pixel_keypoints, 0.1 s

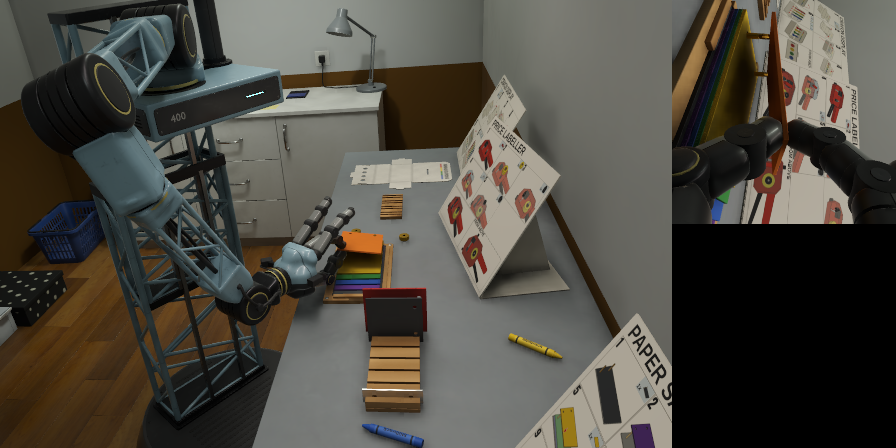R 6 59 1285, 66 -31 68, -3 -92 -39, 0, tips 0 -11 175, 30 108 170, 0 9 178, -30 95 176. Camera 704, -9 -89 -44

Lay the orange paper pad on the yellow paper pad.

R464567501502545502501533502t500522487i500500500m500463478r500500500
